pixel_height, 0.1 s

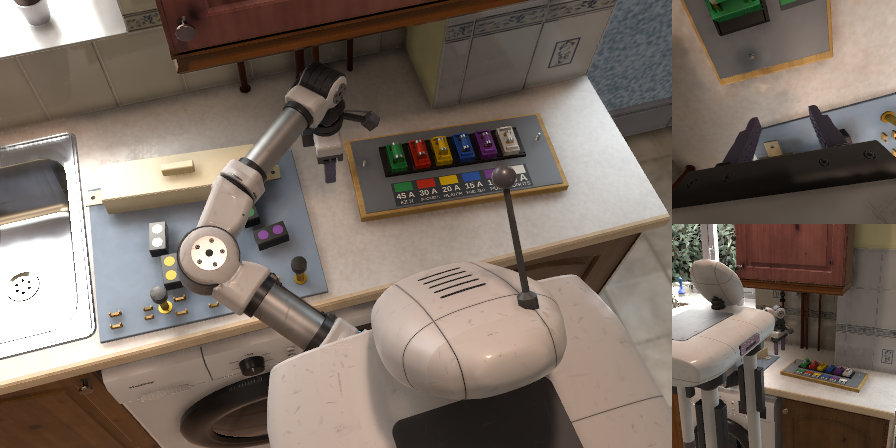R -30 1154 827, 1 100 1, 16 0 -99, 66. Base. Camera 1252, -1 86 51, 100 1 0

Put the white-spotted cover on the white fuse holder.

R301169099500500500500 B500500500
